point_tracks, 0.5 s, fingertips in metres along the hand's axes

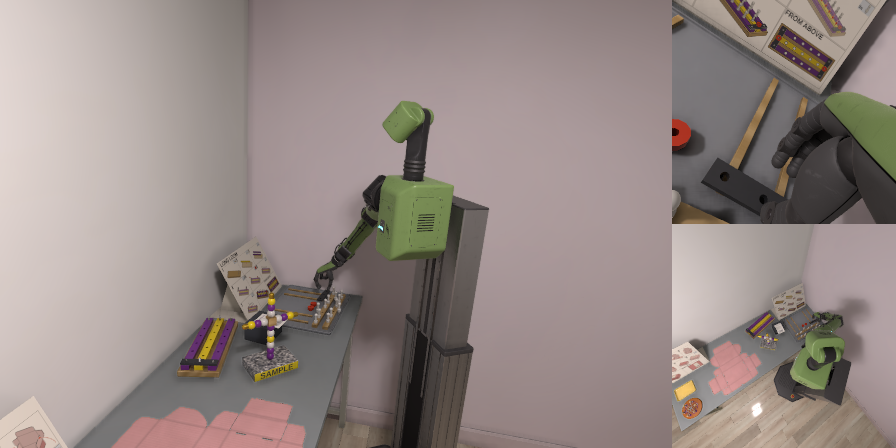R -59 309 2005, -3 97 25, -95 -10 30, 32, tips 15 24 125, 24 70 125, 6 71 125, -10 40 65. Base. Camera 895, 6 -96 -26
0: (323.5, 262.7, 1.976)
1: (327.9, 286.5, 1.998)
2: (318.0, 284.9, 2.013)
3 thumb: (0.015, 0.024, 0.125)
4 index: (0.024, 0.070, 0.125)
5 middle: (0.006, 0.071, 0.125)
6 ring: (-0.010, 0.040, 0.065)
base: (0.000, 0.000, 0.000)

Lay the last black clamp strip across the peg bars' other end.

0: (322.8, 268.1, 1.985)
1: (327.5, 291.7, 2.006)
2: (317.7, 290.2, 2.021)
3 thumb: (0.014, 0.024, 0.125)
4 index: (0.024, 0.070, 0.126)
6 ring: (-0.010, 0.040, 0.066)
